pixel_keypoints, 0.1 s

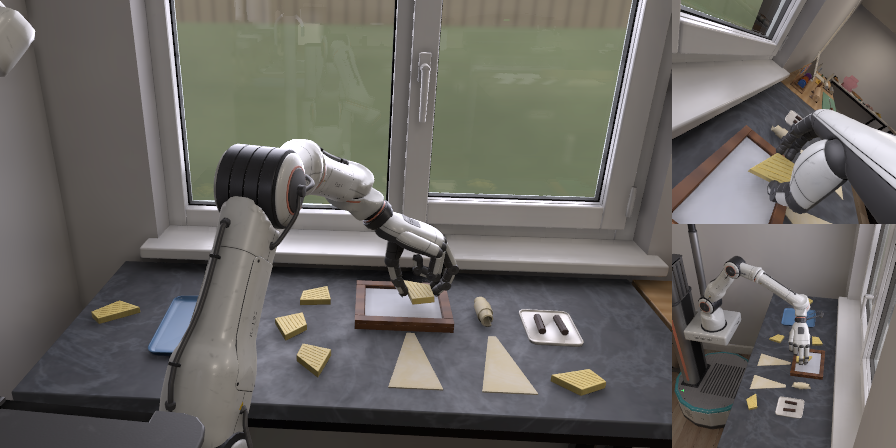R 182 135 1273, 10 91 40, 99 -11 1, 47, tips 21 31 176, 33 100 178, 9 100 178, -14 60 82, -31 59 74. Base. Camera 696, 1 -92 -39

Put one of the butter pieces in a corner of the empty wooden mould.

R588528501579604502604601498t501505500i500497500m500498499r500500500l500500500
